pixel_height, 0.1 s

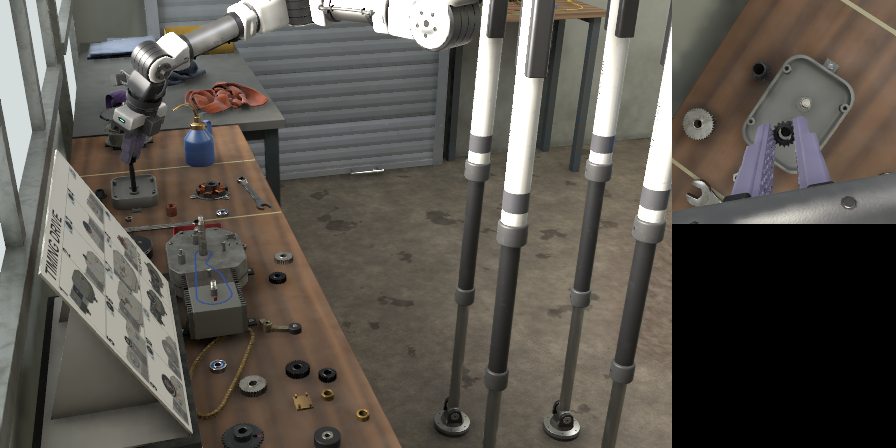R -430 584 1545, -34 92 18, 47 0 88, 17. Base. Camera 690, 0 43 90, 100 0 0

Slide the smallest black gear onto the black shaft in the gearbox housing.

R130157097500500500483 B500500500
